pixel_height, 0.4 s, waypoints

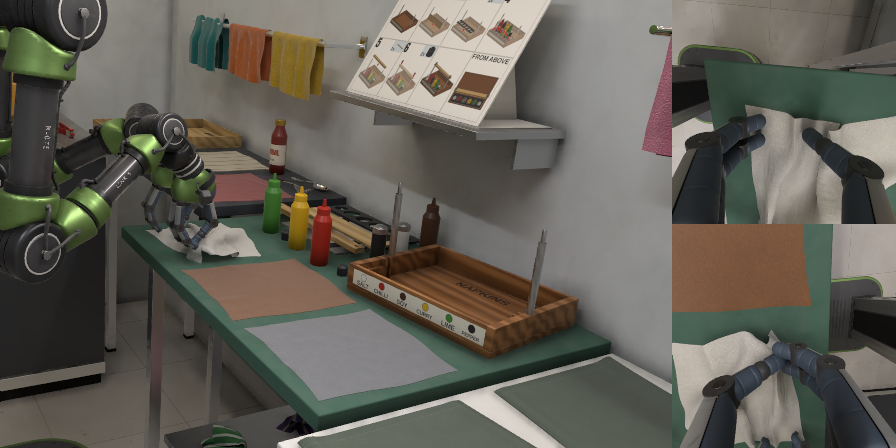R -247 491 1429, -1 100 -1, -85 -1 -53, 0, tips 0 -7 141, 12 -4 143, -12 4 144. L -328 511 1602, -1 100 -1, 85 1 53, 39, tips 0 29 146, 12 -28 147, -12 -28 147. Base. Camera 532, 3 28 96, 100 -10 0

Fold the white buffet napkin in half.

R190241041t500514493i500488494m500488495 L168225015500500500501t500500500i500500500m500500500 B500500500
